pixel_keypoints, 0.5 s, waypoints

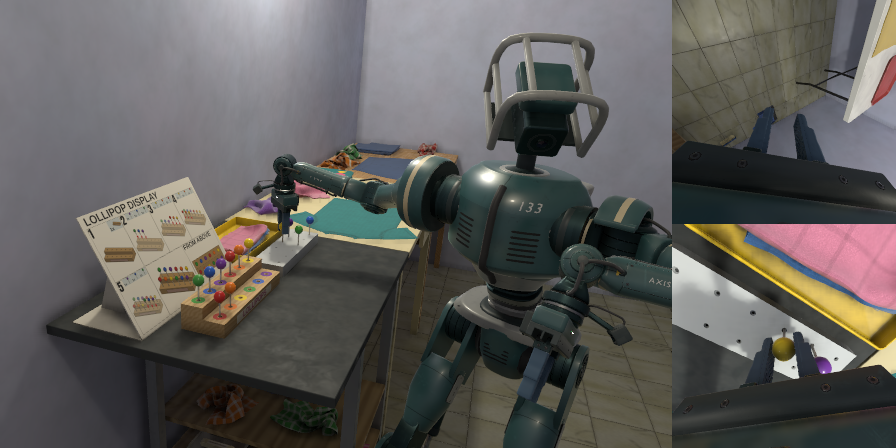R -169 15 1696, -6 95 32, -45 -31 84, 25. L 290 251 795, -44 89 -14, -50 -37 -78, 28. Base. Camera 659, 7 -94 -33

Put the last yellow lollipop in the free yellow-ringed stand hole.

R447432472448490475444484471 L721639500687745500694751500 B500500500
